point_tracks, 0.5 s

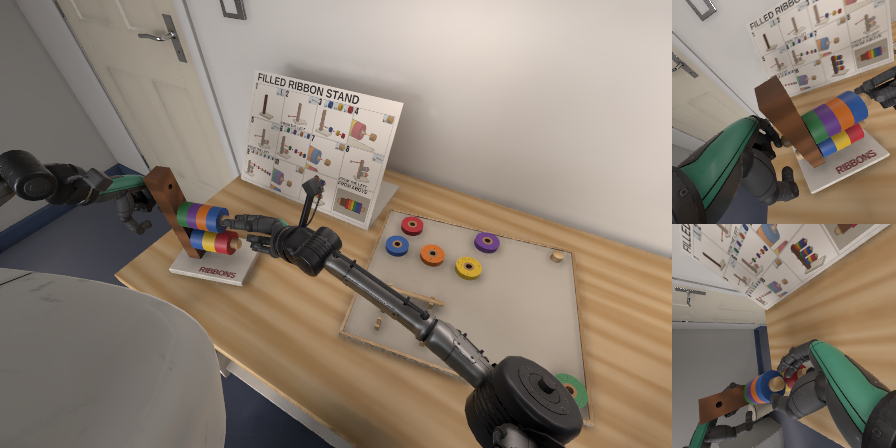R -199 -3 649, -98 -14 16, 16 -3 99, 31, tips 15 23 125, 23 70 125, 6 70 125, -10 40 66, -22 39 58. L -366 -8 669, 22 70 68, -24 71 -66, 19, tips 17 -23 106, 17 -71 107, 7 -44 74, -10 -40 66, -21 -39 59. Base. Camera 601, -4 -69 -72
0: (292.3, 230.4, 0.630)
1: (228.1, 222.0, 0.623)
2: (240.3, 221.2, 0.674)
3: (0.015, 0.023, 0.125)
4: (0.023, 0.070, 0.125)
5: (0.006, 0.070, 0.125)
6: (-0.010, 0.040, 0.066)
7: (-0.022, 0.039, 0.058)
10: (117.0, 171.7, 0.588)
11: (150.5, 225.8, 0.657)
12: (161.9, 212.5, 0.682)
13: (0.017, -0.023, 0.106)
14: (0.017, -0.071, 0.107)
15: (0.007, -0.044, 0.074)
16: (-0.010, -0.040, 0.066)
17: (-0.021, -0.039, 0.059)
base: (0.000, 0.000, 0.000)

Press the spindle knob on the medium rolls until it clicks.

0: (294.4, 231.9, 0.604)
1: (228.3, 222.6, 0.602)
2: (241.5, 222.0, 0.652)
7: (-0.021, 0.039, 0.060)
10: (117.1, 171.6, 0.588)
11: (150.5, 225.8, 0.656)
12: (162.0, 212.4, 0.682)
16: (-0.010, -0.041, 0.066)
17: (-0.021, -0.039, 0.060)
